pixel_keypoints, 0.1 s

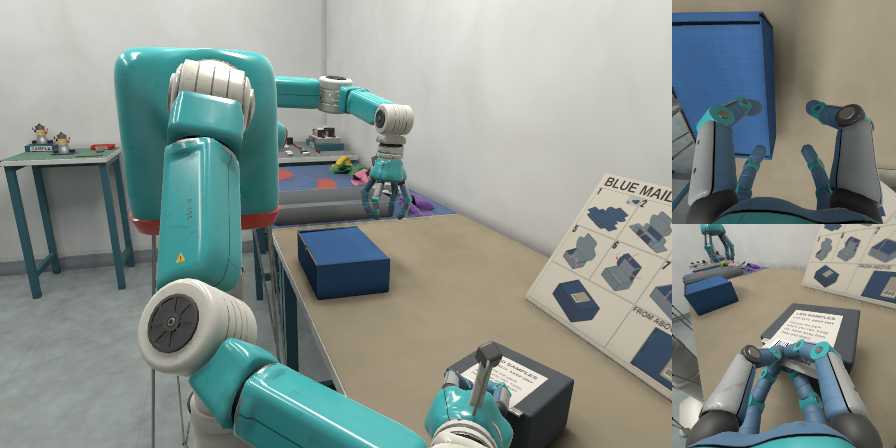R 162 204 532, 33 -5 94, 50 86 -13, 0, tips 0 -6 122, 9 0 119, 0 5 122, -8 0 119. L 115 -30 1056, -7 96 28, 50 -21 84, 66, tips 0 40 123, 40 0 123, 0 -40 123, -39 0 123. Base. Camera 1229, 0 -96 -29

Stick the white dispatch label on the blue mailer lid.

R622822473626721475638747475t500513491i489501493m500480485r513500492 L552405499555475502538485497t500501500i499500501m500501501r500500500 B500500500
